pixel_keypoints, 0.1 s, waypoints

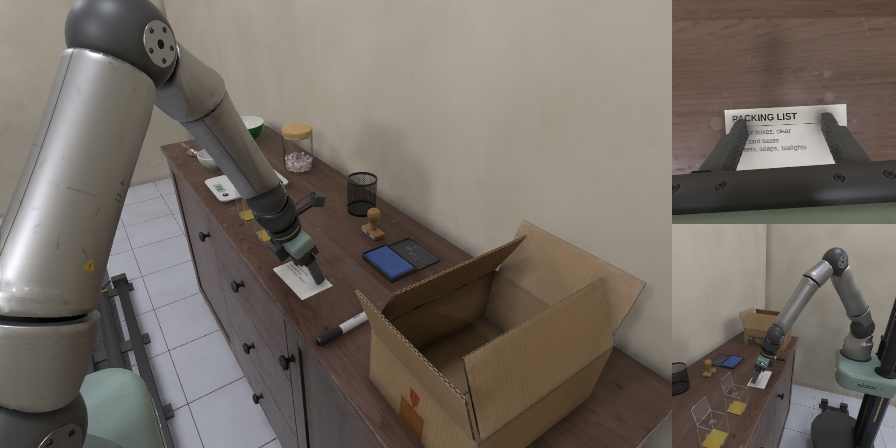R -62 97 891, 30 68 67, 60 41 -68, 74. Camera 1363, -1 -85 -52

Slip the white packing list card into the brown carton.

R446515496454556494478583502
